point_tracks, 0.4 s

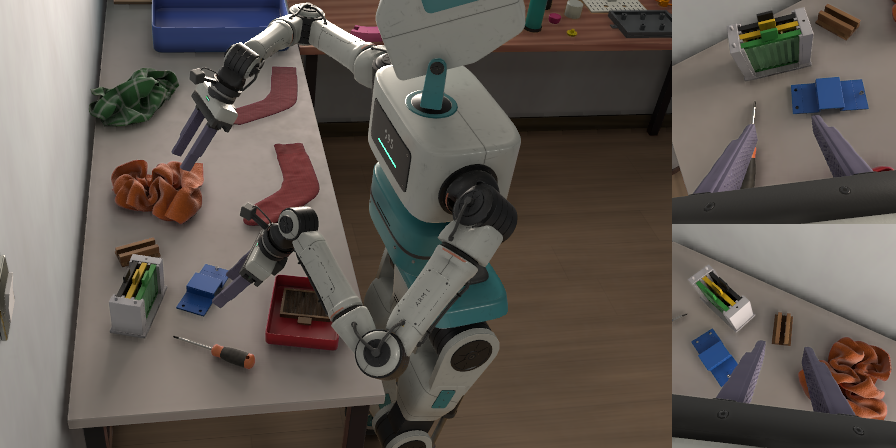R -340 -148 1936, -54 77 34, -44 -60 66, 50. L -228 132 1817, -61 52 60, 24 -61 76, 74. Base. Camera 1403, 7 -77 -64
0: (208.7, 112.7, 1.896)
1: (187.1, 165.3, 1.913)
2: (176.9, 148.0, 1.959)
10: (257.5, 258.0, 1.745)
11: (233.1, 271.9, 1.853)
12: (218.1, 301.6, 1.782)
base: (0.000, 0.000, 0.000)

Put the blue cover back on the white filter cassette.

0: (214.4, 90.1, 1.927)
1: (196.1, 143.4, 1.939)
2: (182.1, 127.8, 1.982)
10: (249.0, 247.2, 1.826)
11: (227.7, 259.6, 1.937)
12: (210.5, 286.9, 1.867)
